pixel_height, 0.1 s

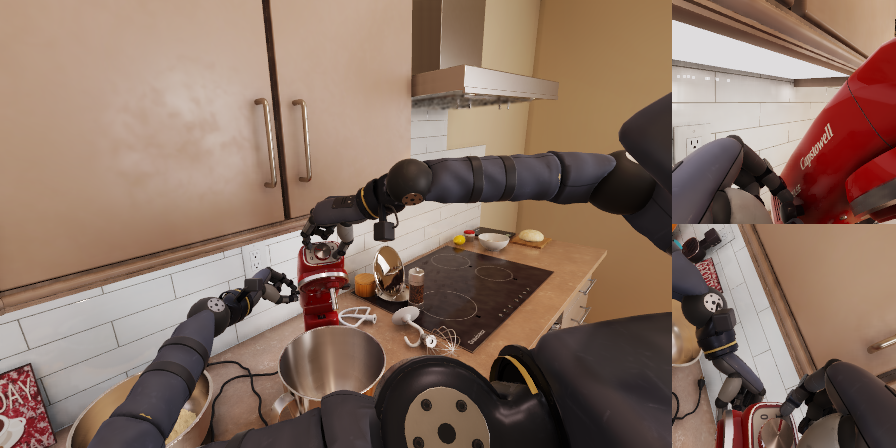R -38 216 580, -24 86 46, -93 -34 14, 25, tips 15 19 124, 15 75 125, 6 43 74, -10 41 66, -22 39 59. L -123 356 673, 66 58 47, 17 50 -85, 6, tips 15 -32 124, 16 -60 125, 6 -45 63, -10 -43 56, -22 -42 51. Camera 650, -2 28 96, 100 5 0

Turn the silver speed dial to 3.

R322248434500500500490t499509500i500491500m500500500r500500500l500500500 L292291294500500500494t501488496i502512496m500500500r500500500l501501500
